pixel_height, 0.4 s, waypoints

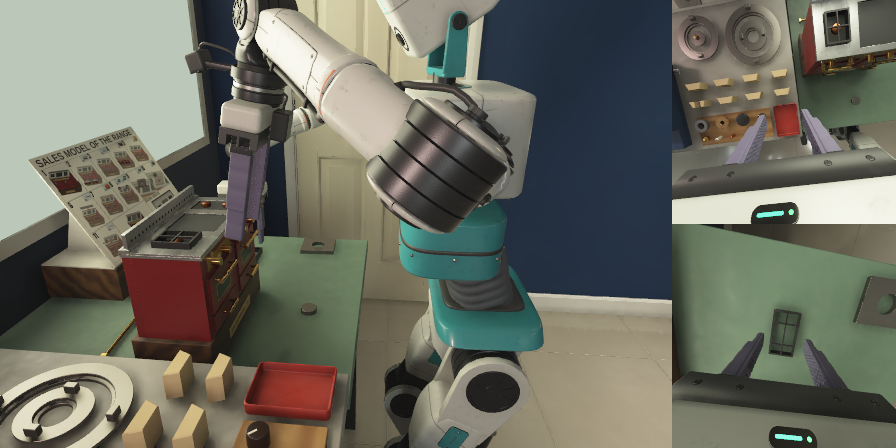R -261 524 1164, 0 100 0, 100 0 -9, 72. L -130 228 569, -20 98 2, 11 0 99, 63. Base. Camera 592, 0 38 92, 100 1 0

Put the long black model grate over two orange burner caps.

R248253017500502500500 L243219364 B500500500
